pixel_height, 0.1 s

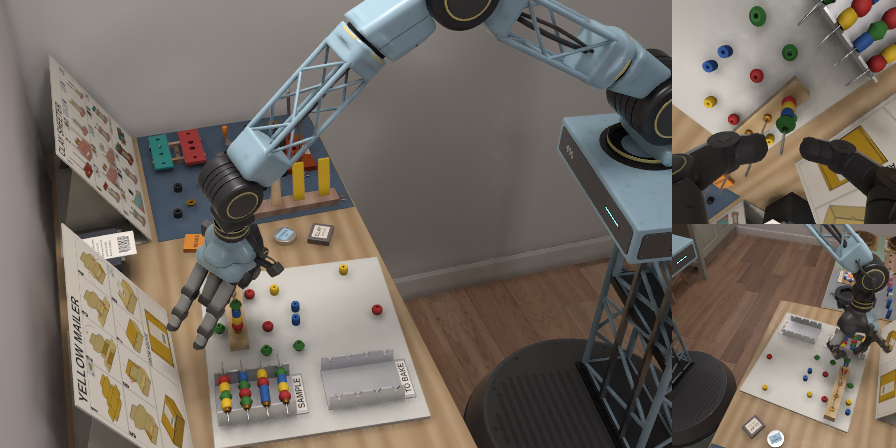R -184 1090 1132, -7 98 17, -58 10 -81, 28, tips 0 -27 158, 30 124 157, 0 24 160, -30 125 157. Camera 1228, 0 63 77, 100 0 0

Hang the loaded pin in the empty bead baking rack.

R233289144512484498501t500500500i500499501m500500500r500500500
